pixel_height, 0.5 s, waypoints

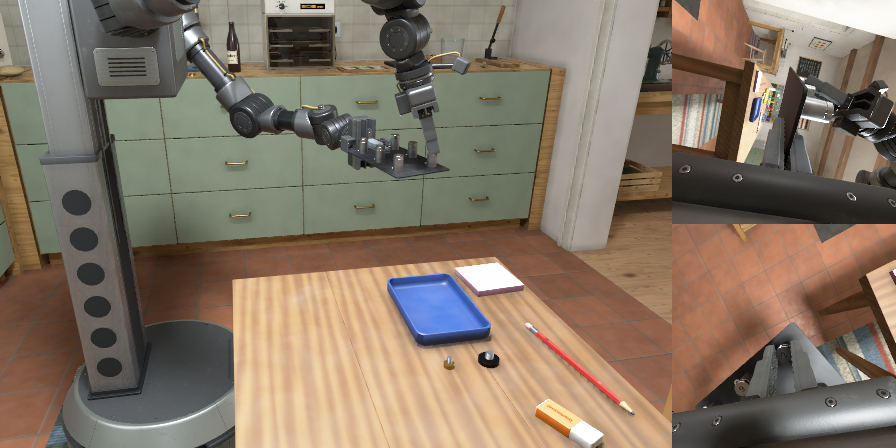R 185 250 987, 30 95 0, -5 2 -100, 18. L 100 290 1081, 44 2 -90, 0 -100 -2, 3. Camera 396, 0 38 92, 100 0 0

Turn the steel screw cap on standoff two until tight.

R432144147500500502515 L382151109498500499497
